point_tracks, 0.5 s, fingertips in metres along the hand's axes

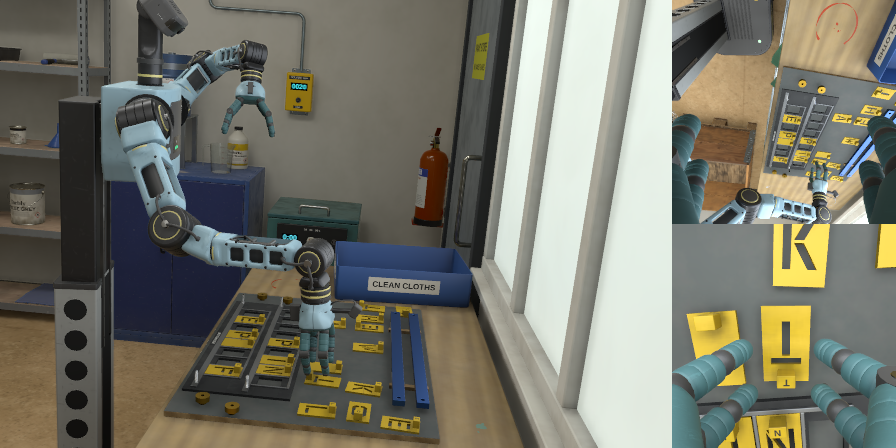R -35 281 1394, 3 97 23, -15 23 -96, 41, tips 19 -29 131, 19 29 131, -19 28 131, -19 -28 131. L -245 -264 1923, -4 99 -11, 99 5 12, 112, tips 19 66 131, 19 -66 131, -19 -66 131, -19 66 131. Base. Camera 652, 7 -97 -23
0: (315.3, 305.4, 1.367)
1: (320.3, 355.1, 1.424)
2: (315.1, 367.9, 1.365)
3 thumb: (0.019, -0.029, 0.131)
4 index: (0.019, 0.029, 0.131)
5 middle: (-0.019, 0.028, 0.131)
6 ring: (-0.019, -0.028, 0.131)
10: (249.8, 87.0, 1.937)
11: (271.0, 130.2, 1.931)
12: (223.7, 127.0, 1.916)
13 thumb: (0.019, 0.066, 0.131)
14 index: (0.019, -0.066, 0.131)
15 middle: (-0.019, -0.066, 0.131)
16 ring: (-0.019, 0.066, 0.131)
base: (0.000, 0.000, 0.000)

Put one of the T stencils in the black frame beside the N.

0: (316.4, 305.0, 1.366)
1: (321.2, 354.8, 1.423)
2: (315.9, 367.6, 1.363)
5 middle: (-0.019, 0.028, 0.130)
6 ring: (-0.019, -0.029, 0.131)
10: (249.1, 86.8, 1.937)
11: (270.3, 130.0, 1.931)
12: (223.0, 126.7, 1.915)
